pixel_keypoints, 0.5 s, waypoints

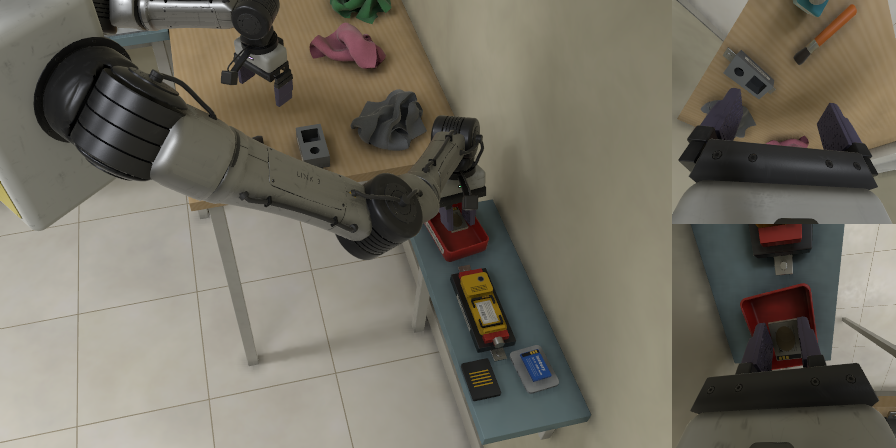R 233 -11 1349, 12 83 54, -95 25 -17, 33. L -142 -277 1409, 2 61 79, -75 -52 41, 94. Base. Camera 1133, -2 -61 -79

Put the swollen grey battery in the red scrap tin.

R617424514630499514608508514 L422219500 B500500500
